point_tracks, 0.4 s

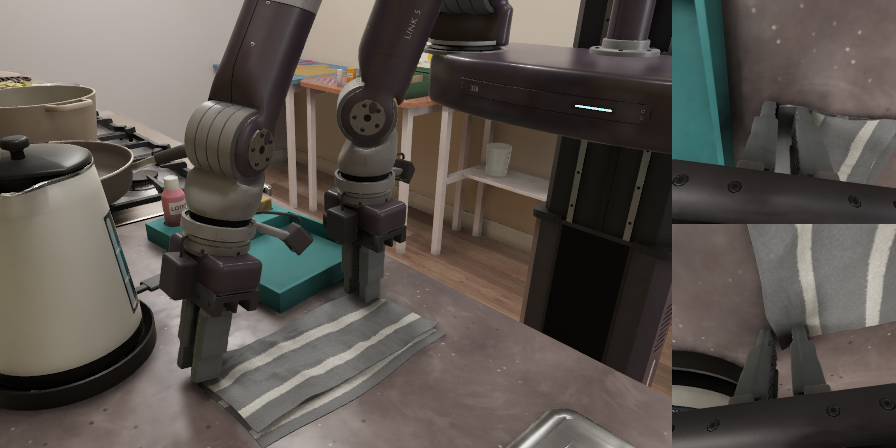R -137 138 533, -19 95 24, 67 30 -68, 18. L 33 79 673, 0 91 41, 66 31 -68, 17. Base. Camera 1276, 0 -91 -41
0: (214.6, 247.5, 0.505)
1: (189.4, 351.0, 0.546)
2: (207.9, 368.8, 0.521)
10: (363.2, 197.1, 0.623)
11: (371.6, 290.9, 0.660)
12: (351.0, 279.5, 0.686)
base: (0.000, 0.000, 0.000)

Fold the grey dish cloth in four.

0: (203.5, 215.0, 0.510)
1: (179.7, 320.3, 0.551)
2: (198.1, 336.1, 0.526)
10: (352.0, 171.2, 0.622)
11: (360.3, 266.8, 0.659)
12: (340.4, 256.0, 0.685)
